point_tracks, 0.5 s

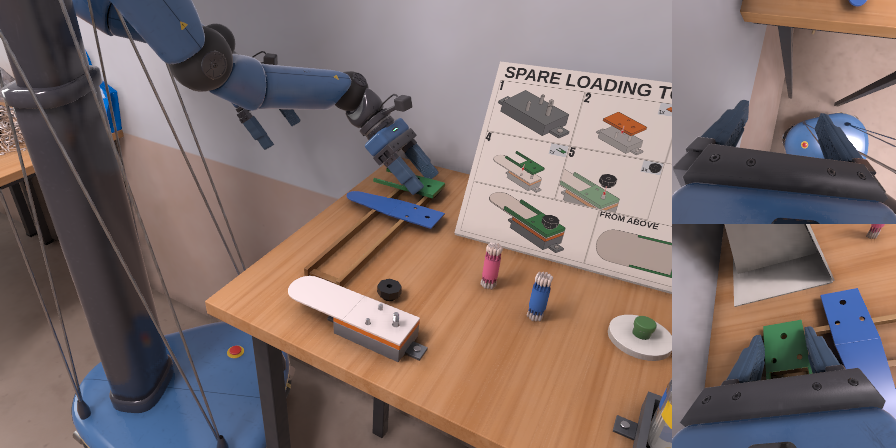R 168 -87 1044, 64 77 -1, -55 45 -70, 57. L -123 -206 1185, 56 77 29, -51 60 -61, 94. Base. Camera 1367, -1 -85 -53
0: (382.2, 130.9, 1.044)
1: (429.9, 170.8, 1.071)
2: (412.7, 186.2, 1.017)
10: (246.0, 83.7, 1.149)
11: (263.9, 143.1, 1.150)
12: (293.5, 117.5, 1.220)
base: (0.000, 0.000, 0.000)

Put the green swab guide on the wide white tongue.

0: (376.2, 129.8, 0.947)
1: (426.7, 175.9, 0.968)
2: (411.0, 189.6, 0.925)
10: (246.0, 83.7, 1.149)
11: (263.8, 143.1, 1.149)
12: (293.4, 117.5, 1.219)
